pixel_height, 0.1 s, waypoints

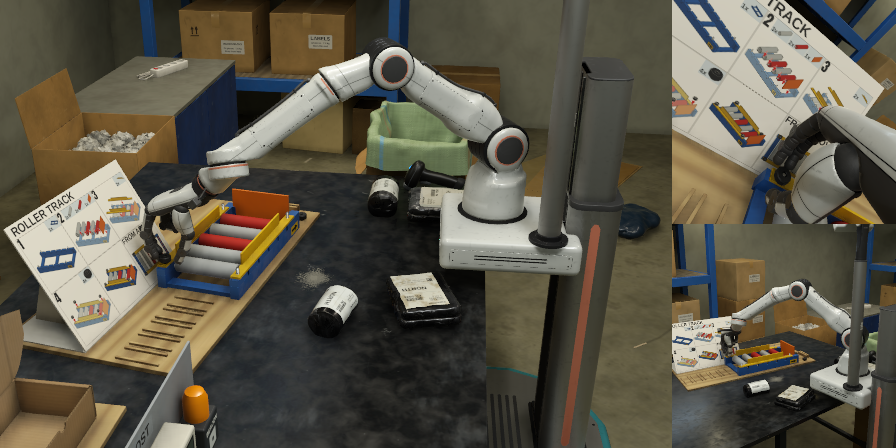R -396 874 1723, -11 99 4, -92 -12 37, 38, tips 21 38 176, 34 95 178, 10 100 179, -14 57 94, -31 55 84. Base. Camera 977, 0 42 91, 100 0 0

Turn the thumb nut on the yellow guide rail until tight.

R171247098500501499497t500501501i500500500m499495499r500500500l501501499 B500500500
